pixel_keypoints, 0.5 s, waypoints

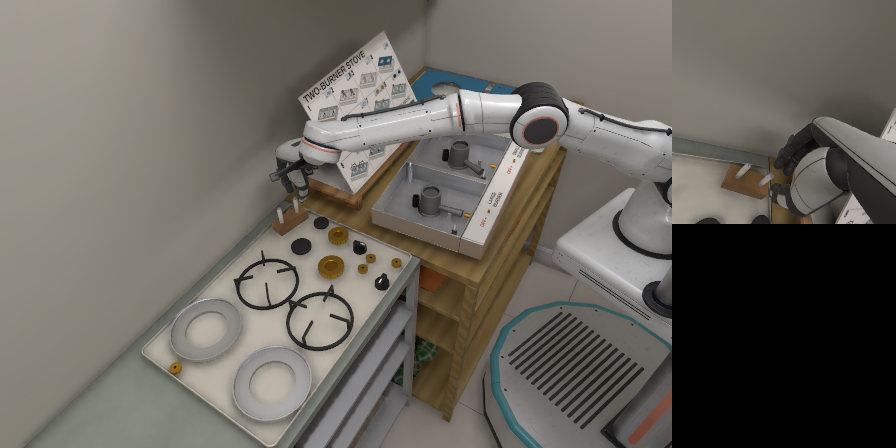R -100 -87 1263, 5 63 78, -50 -66 56, 23, tips 22 44 177, 34 88 178, 9 88 178, -14 57 94, -30 55 84. Base. Camera 942, -8 -70 -71

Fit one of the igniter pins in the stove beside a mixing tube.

R452399505461455507454443503t500500500i500500501m500500500r500500500l500500500 B500500500
